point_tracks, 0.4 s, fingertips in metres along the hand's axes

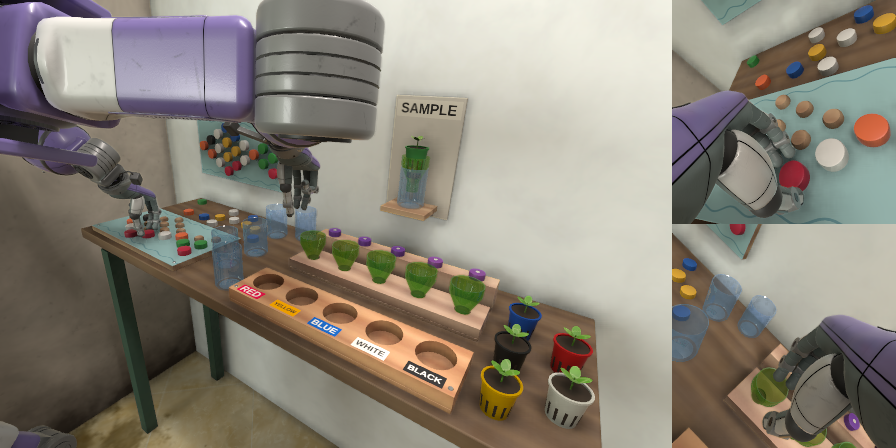R -82 -36 697, -3 93 36, 32 -33 89, 32, tips 15 23 124, 23 71 126, 6 70 125, -10 40 66. L -488 11 887, -4 93 36, -7 36 -93, 30, tips 14 -24 124, 24 -70 125, 7 -68 125, -10 -42 56. Base. Camera 1189, 4 -93 -36
0: (294.0, 145.0, 0.654)
1: (288.9, 208.9, 0.674)
2: (299.8, 201.5, 0.720)
3 thumb: (0.015, 0.023, 0.124)
4 index: (0.023, 0.071, 0.126)
5 middle: (0.006, 0.070, 0.125)
6 ring: (-0.010, 0.040, 0.066)
10: (137.8, 181.7, 0.843)
11: (139.8, 230.8, 0.863)
12: (151.2, 223.6, 0.910)
13 thumb: (0.014, -0.024, 0.124)
14 index: (0.024, -0.070, 0.125)
15 middle: (0.007, -0.068, 0.125)
16 ring: (-0.010, -0.042, 0.056)
base: (0.000, 0.000, 0.000)

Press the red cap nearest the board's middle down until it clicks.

3 thumb: (0.016, 0.023, 0.125)
10: (142.4, 176.7, 0.861)
11: (144.1, 225.1, 0.880)
12: (155.6, 218.0, 0.929)
13 thumb: (0.015, -0.024, 0.124)
15 middle: (0.007, -0.071, 0.125)
16 ring: (-0.010, -0.040, 0.064)
